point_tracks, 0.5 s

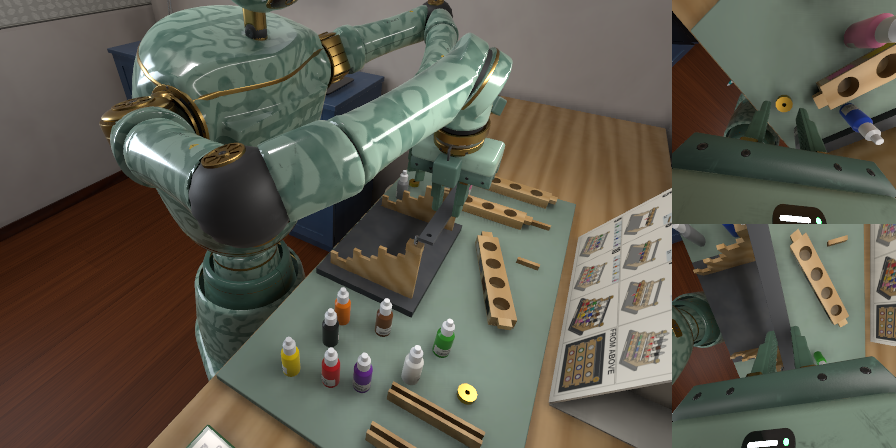R 173 -30 591, 10 66 74, 85 33 -41, 21. L 193 -128 920, -2 78 62, 23 61 -76, 36. Base. Camera 1347, 2 -78 -63
0: (457.1, 140.0, 0.501)
1: (434.0, 199.6, 0.599)
2: (459.5, 207.8, 0.582)
10: (423.0, 123.2, 0.846)
11: (419.5, 176.2, 0.899)
12: (410.5, 164.4, 0.942)
base: (0.000, 0.000, 0.000)

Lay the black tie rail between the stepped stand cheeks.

0: (446.6, 130.5, 0.512)
1: (431.2, 192.3, 0.606)
2: (443.3, 196.2, 0.597)
10: (423.0, 123.2, 0.846)
11: (419.6, 176.2, 0.899)
12: (410.5, 164.4, 0.942)
